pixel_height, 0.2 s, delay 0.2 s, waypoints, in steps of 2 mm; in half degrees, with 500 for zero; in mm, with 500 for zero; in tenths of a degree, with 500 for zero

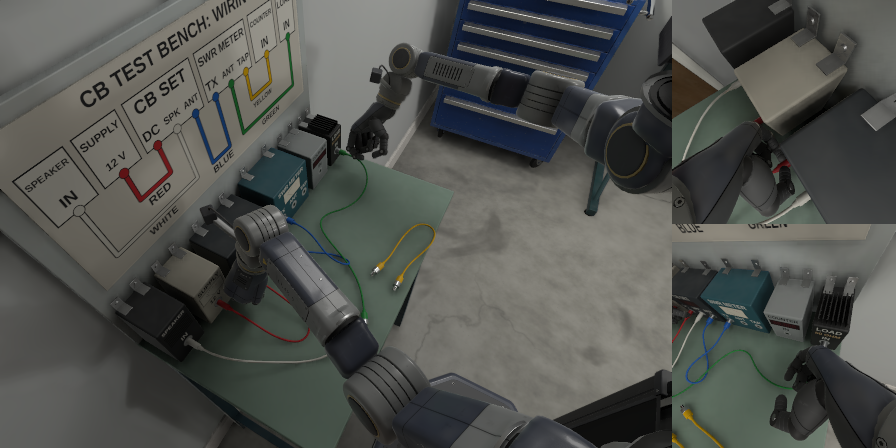R 77 652 680, 10 69 -71, -81 47 35, 12, tips 18 28 106, 17 66 108, 7 44 74, -10 40 66, -21 39 60. L -184 715 400, 5 83 56, 53 -49 69, 1, tips 17 -35 106, 18 -56 108, 7 -46 62, -10 -43 55, -22 -42 51. Base. Camera 1602, 0 80 60, 100 1 0

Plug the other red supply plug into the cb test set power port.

R369160475500500500499t500501500i501499500m500499500r500500500l500500500 L250275446500499499510t500507501i499492499m500501505r500502504l501502504 B500500500
